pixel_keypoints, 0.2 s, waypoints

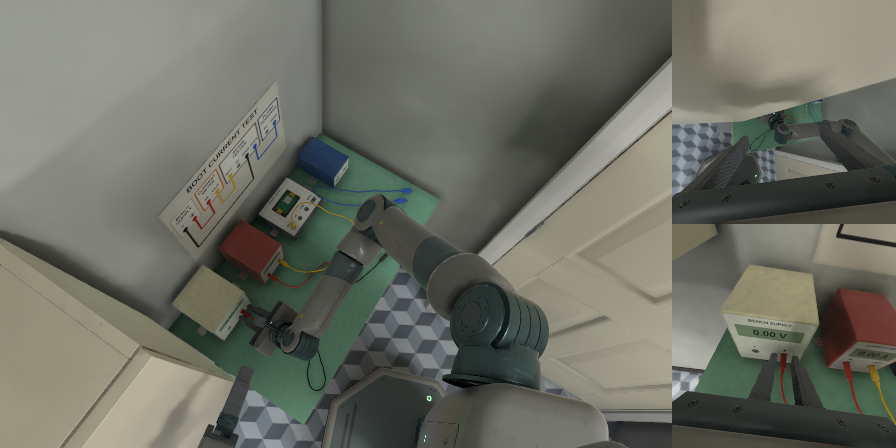R -243 249 1248, -62 -10 78, 55 -77 33, 26. L -176 309 767, 6 -30 95, 39 -87 -30, 128. Base. Camera 1311, 3 -38 -92

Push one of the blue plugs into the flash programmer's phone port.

R441648476413640478423619478 L374852499 B500500500
